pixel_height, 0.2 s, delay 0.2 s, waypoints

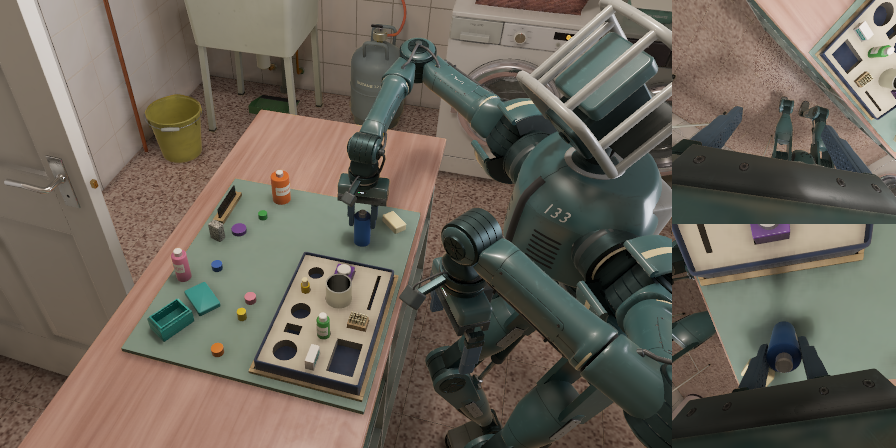R 57 946 1035, 0 100 0, -98 0 20, 40. L 173 746 557, 0 100 0, -24 0 97, 110. Base. Camera 1024, 0 68 73, 100 1 0

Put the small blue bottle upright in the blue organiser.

R361216094500501500494 L450333278 B500500500
